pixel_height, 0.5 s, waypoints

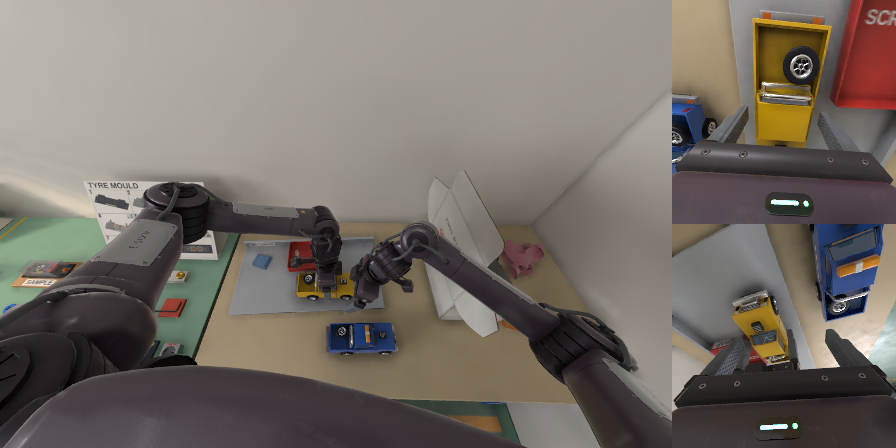R 48 621 273, -37 93 8, -22 0 -98, 110. L -27 698 331, 1 100 0, 0 0 100, 94. Base. Camera 762, 0 77 64, 100 0 0

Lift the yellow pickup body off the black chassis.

R337282145500492500490 L310274117500500485500 B500500500
